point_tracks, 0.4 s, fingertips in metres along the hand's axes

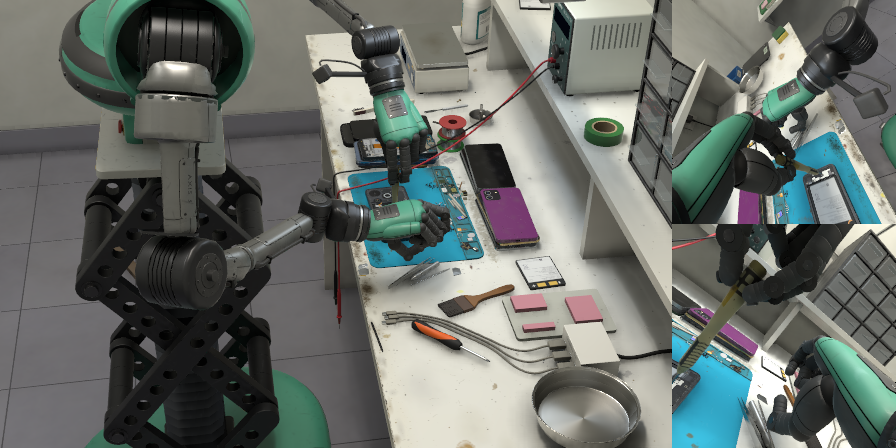R 162 35 1797, 62 59 52, 77 -57 -27, 16, tips 17 25 106, 17 68 107, 6 44 74, -10 41 66, -21 39 60. L 99 -85 1830, 9 81 58, -28 -54 80, 5, tips 15 -38 124, 24 -57 125, 6 -58 125, -10 -43 56, -22 -42 51. Base. Camera 1888, -1 -81 -58
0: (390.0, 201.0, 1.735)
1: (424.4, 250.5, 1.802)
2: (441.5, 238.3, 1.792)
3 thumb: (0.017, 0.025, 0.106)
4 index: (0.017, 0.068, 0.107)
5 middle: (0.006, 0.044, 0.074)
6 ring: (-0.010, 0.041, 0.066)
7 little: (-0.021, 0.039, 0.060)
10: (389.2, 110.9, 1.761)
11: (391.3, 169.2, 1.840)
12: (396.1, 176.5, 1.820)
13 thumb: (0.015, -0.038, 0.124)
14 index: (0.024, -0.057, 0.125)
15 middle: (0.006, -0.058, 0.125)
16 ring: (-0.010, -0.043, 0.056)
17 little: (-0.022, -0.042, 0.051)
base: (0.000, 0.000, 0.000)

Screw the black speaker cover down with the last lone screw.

0: (389.8, 201.1, 1.735)
1: (424.3, 250.6, 1.802)
2: (441.4, 238.4, 1.792)
3 thumb: (0.017, 0.025, 0.107)
4 index: (0.017, 0.068, 0.108)
10: (391.2, 113.3, 1.754)
11: (389.5, 172.3, 1.832)
12: (400.2, 174.8, 1.824)
13 thumb: (0.016, -0.047, 0.121)
14 index: (0.023, -0.052, 0.123)
15 middle: (0.006, -0.054, 0.123)
16 ring: (-0.010, -0.043, 0.055)
